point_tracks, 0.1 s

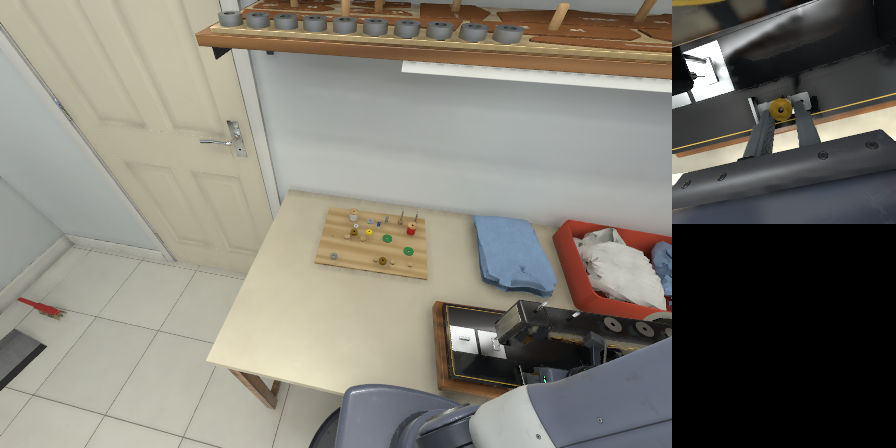R 447 344 607, 4 43 90, 99 12 -10, 26. Base. Camera 766, 0 -67 -74
0: (582.6, 386.5, 0.499)
1: (529.3, 379.3, 0.609)
2: (551.9, 383.1, 0.605)
base: (0.000, 0.000, 0.000)

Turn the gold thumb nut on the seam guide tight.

0: (577.7, 375.3, 0.510)
1: (526.7, 370.3, 0.621)
2: (548.6, 373.9, 0.616)
